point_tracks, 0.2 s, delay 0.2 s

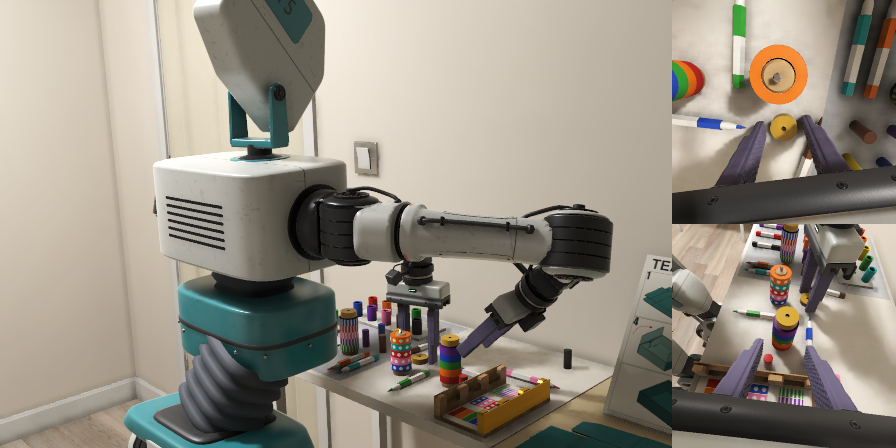R 266 229 1425, -44 61 66, 74 -16 65, 58. L 180 283 1611, 5 98 20, -84 -7 53, 51. Base. Camera 618, -4 -98 -20
0: (512.6, 310.0, 1.346)
1: (462.0, 349.0, 1.400)
2: (487.2, 338.1, 1.451)
10: (417.2, 300.9, 1.587)
11: (403.7, 351.7, 1.630)
12: (433.7, 357.1, 1.592)
base: (0.000, 0.000, 0.000)

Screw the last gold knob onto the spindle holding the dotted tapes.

0: (512.5, 309.8, 1.347)
1: (462.0, 349.0, 1.400)
2: (487.2, 338.1, 1.451)
10: (417.1, 300.8, 1.587)
11: (409.2, 352.6, 1.623)
12: (427.8, 356.0, 1.599)
